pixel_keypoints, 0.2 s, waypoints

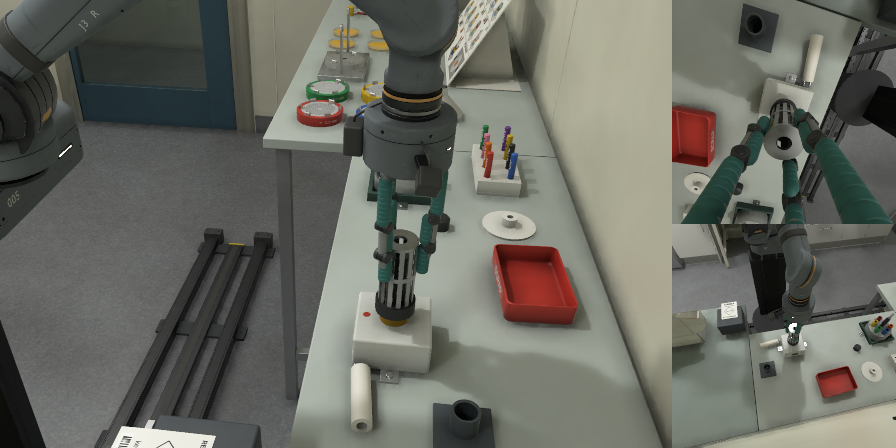R 78 44 797, -1 84 54, -63 41 -65, 43. Base. Camera 613, 1 -84 -54

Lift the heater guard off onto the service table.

R570395481575512479550541485 B500500500
